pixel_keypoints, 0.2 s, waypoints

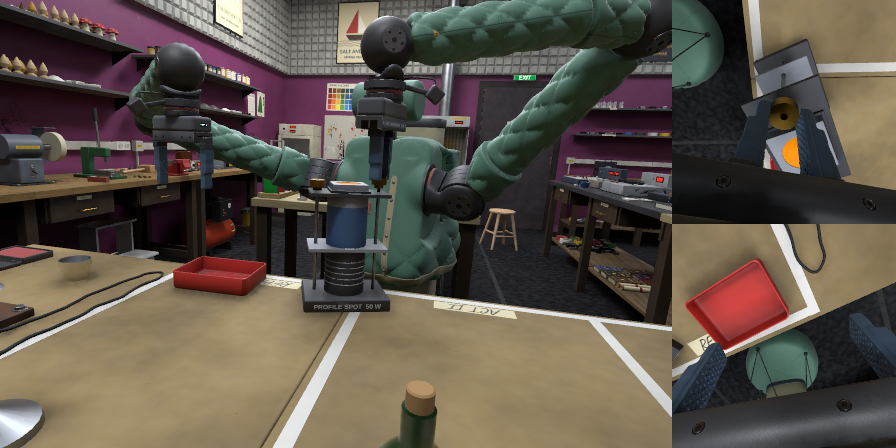R -299 -86 786, -4 98 20, -88 -13 45, 110. L 76 -88 697, -4 98 19, -48 15 -86, 24. Base. Camera 280, 4 -98 -19

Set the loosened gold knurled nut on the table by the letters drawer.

R347329496372428491329420500 L548306498538413500547412493 B500500500
